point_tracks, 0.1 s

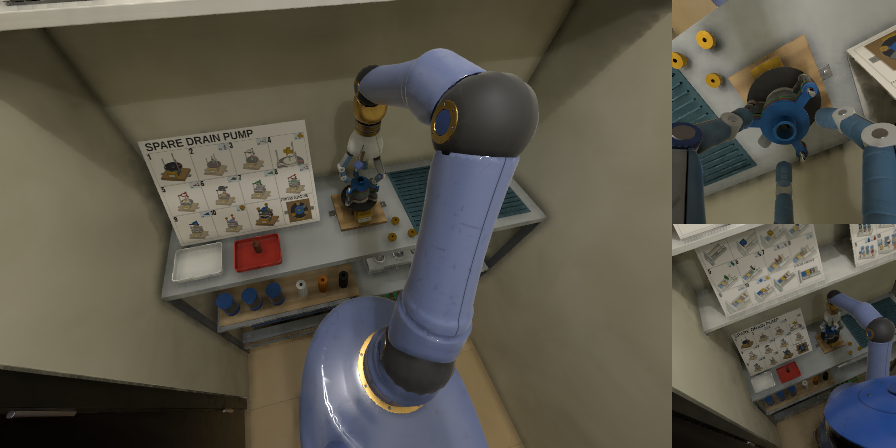R 73 -136 736, -1 58 82, -72 -57 40, 68, tips 0 -42 146, 36 21 146, -36 21 146. Base. Head -11 55. Camera 674, 0 -58 -81
0: (365.0, 138.9, 0.638)
1: (372.7, 182.6, 0.719)
2: (349.2, 167.2, 0.754)
3: (0.000, -0.042, 0.146)
4: (0.036, 0.021, 0.146)
5: (-0.036, 0.021, 0.146)
base: (0.000, 0.000, 0.000)
head: (-0.185, 0.953)

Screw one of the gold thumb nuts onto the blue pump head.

0: (364.8, 138.5, 0.638)
1: (372.6, 182.3, 0.718)
2: (349.0, 166.8, 0.753)
3: (0.000, -0.041, 0.146)
5: (-0.037, 0.021, 0.146)
